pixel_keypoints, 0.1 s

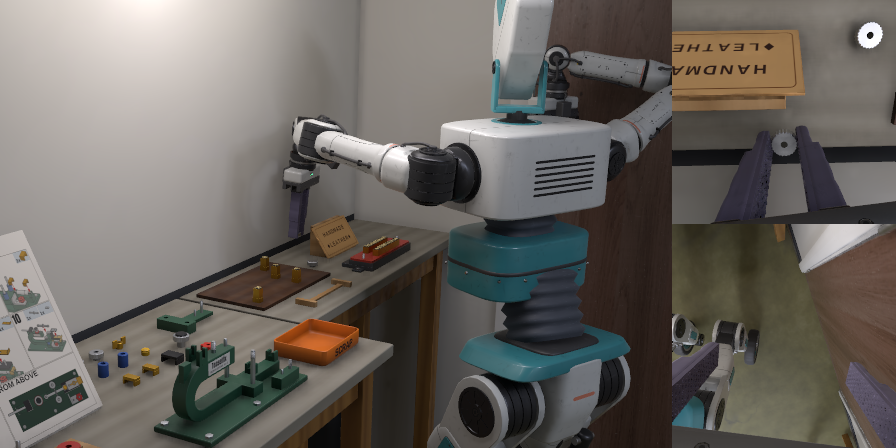R 519 -144 2252, -2 97 24, 82 -12 56, 128. L -99 19 2305, -11 96 27, -34 22 -91, 25. Base. Camera 632, 2 -97 -24

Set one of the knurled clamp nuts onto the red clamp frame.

R713338500 L465414495458486500462484491 B500500500
